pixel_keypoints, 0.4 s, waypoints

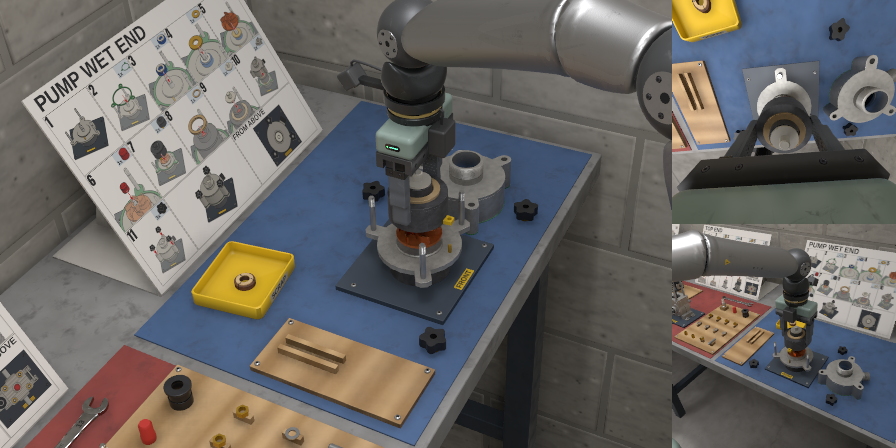R 99 -35 1196, 7 77 63, 50 -57 65, 72. Camera 1714, -8 -78 -62

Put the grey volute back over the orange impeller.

R578372520565519522595463516
